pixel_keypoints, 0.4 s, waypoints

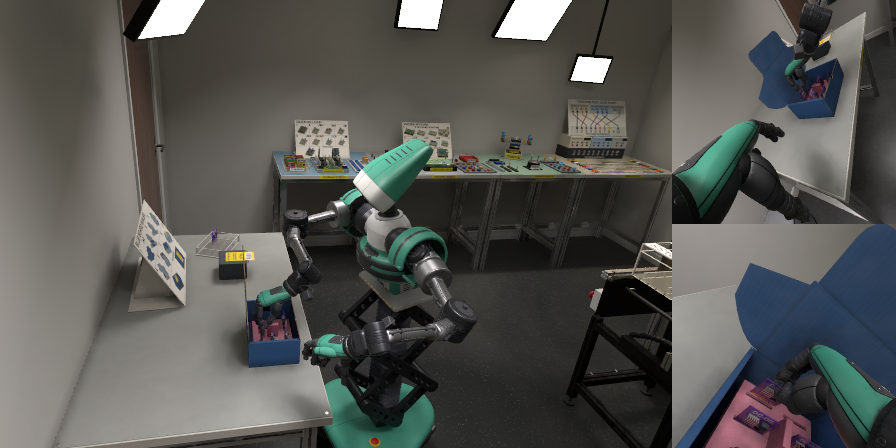R -227 315 1488, -27 91 33, -94 -17 -30, 0, tips 16 40 124, 25 52 126, 6 52 125, -10 43 56, -22 42 51. L -25 369 1221, -23 84 50, 79 46 -42, 96, tips 15 12 123, 23 -106 124, 6 -106 125, -10 -40 66, -21 -39 60. Base. Camera 1845, 7 -92 -40

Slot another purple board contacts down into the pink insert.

R436604503431654504423653502t502513495i498494498m500494497r500500500l500500500 L500662499507732499472694499t500500500i500500500m500500500r500500501l501500500 B500500500
